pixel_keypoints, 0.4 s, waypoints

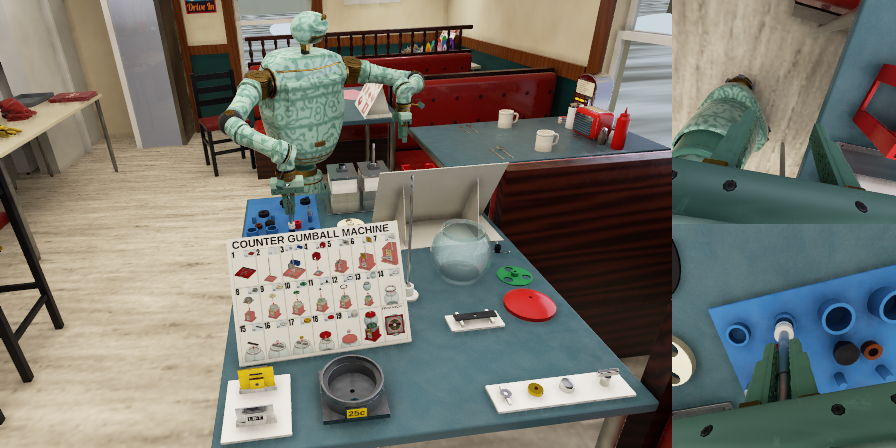R -161 -47 1581, 5 89 46, -99 10 -8, 12. L 293 -380 1995, 5 88 46, 12 46 -88, 56. Base. Camera 778, -4 -89 -46

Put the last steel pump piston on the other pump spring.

R454406496460454496454454497 L566330500 B500500500
